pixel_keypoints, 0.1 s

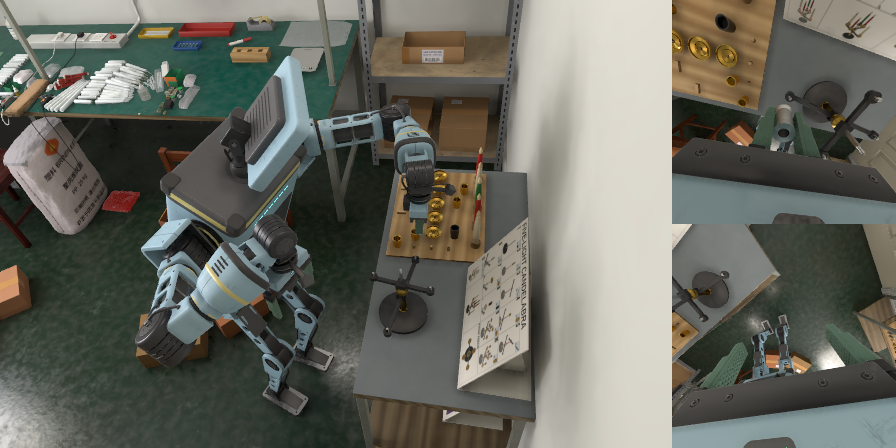R -99 164 1272, 12 67 74, -57 65 -49, 110. L 244 5 1592, 12 66 74, -17 75 -64, 25. Base. Camera 1445, -12 -67 -73

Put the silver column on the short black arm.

R447556500473574500439634500 L576472474576523477577509473
